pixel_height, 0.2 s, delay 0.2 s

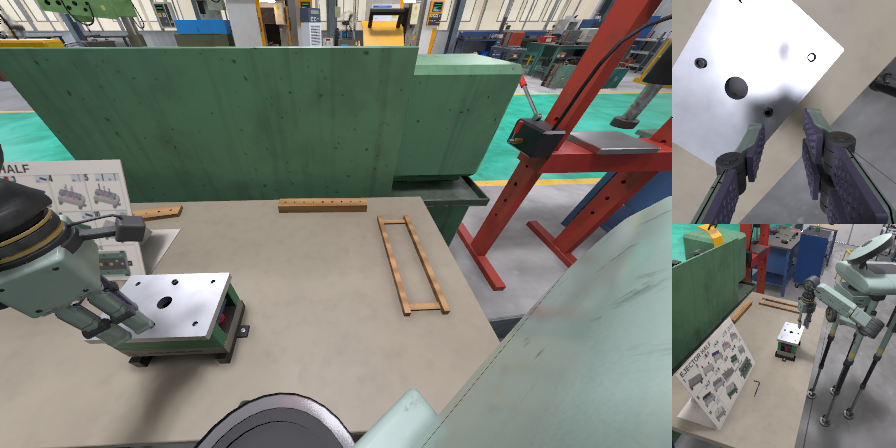R -293 305 143, 0 100 0, 65 0 -76, 31. Base. Camera 504, 0 67 74, 100 0 0

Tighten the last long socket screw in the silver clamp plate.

R112315233500500500520 B500500500
